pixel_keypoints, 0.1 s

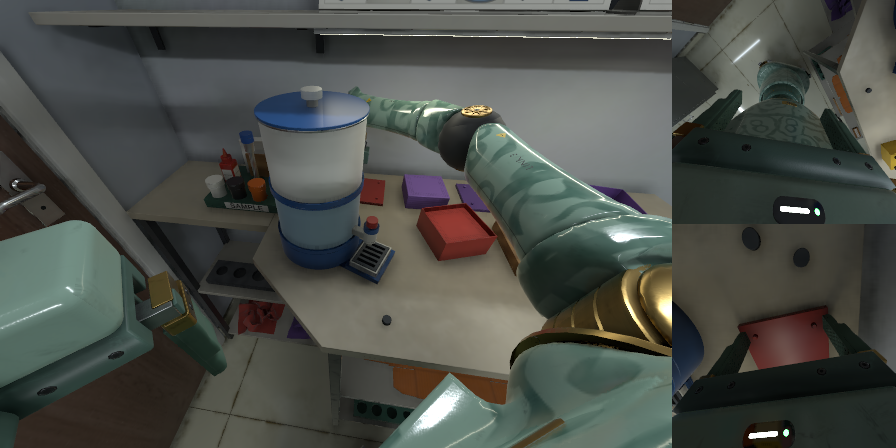R 42 -118 702, -1 73 68, 20 -67 72, 102. L -139 118 146, 0 73 68, 82 -39 42, 110. Base. Head -35 43. Camera 413, 0 -73 -68

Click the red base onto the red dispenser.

R515382504510458503516424503 L082663506 B500500500
